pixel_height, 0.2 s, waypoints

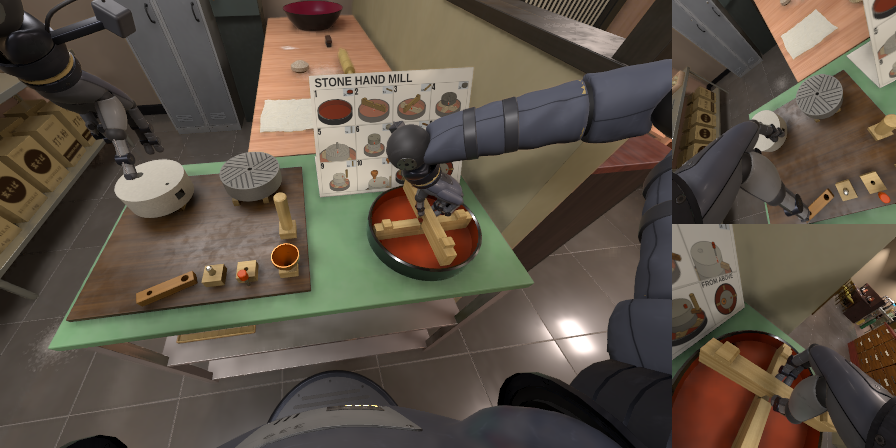R 223 436 386, 0 100 1, 99 0 15, 18, tips 15 29 124, 23 61 126, 6 62 125, -10 43 56, -22 42 51. L -323 251 339, 8 97 -25, 28 -26 -92, 96, tips 15 12 123, 23 -106 124, 6 -106 125, -10 -40 66, -21 -39 60. Base. Head -7 52. Camera 527, 0 78 62, 100 0 0

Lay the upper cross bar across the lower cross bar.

R428211087500500500485t502517495i499490497m499493497r500500500l500500500 L141157276t500500500i499500500m500500500r500500500l500500500 B500500500
